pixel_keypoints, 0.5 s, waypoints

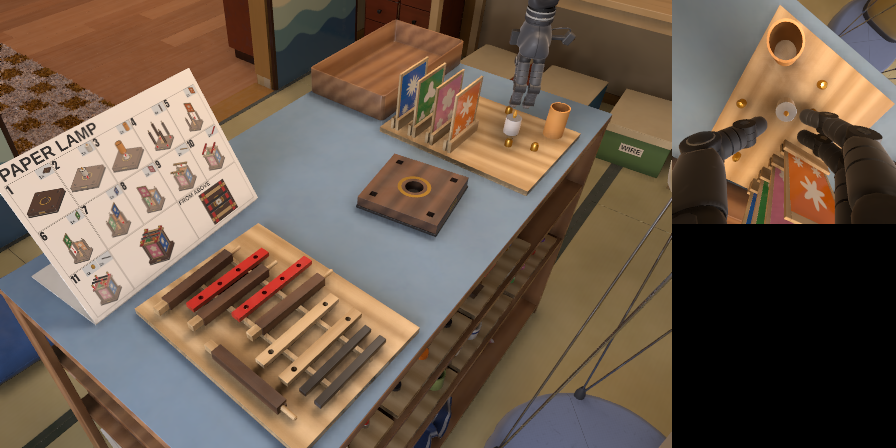R 433 -307 1339, -1 73 68, -15 67 -73, 41, tips 0 -34 175, 15 29 177, -15 29 177. Base. Camera 797, 0 -74 -68

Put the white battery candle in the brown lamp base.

R695234499680295502682316498t500497501i500505501m500505501 B500500500
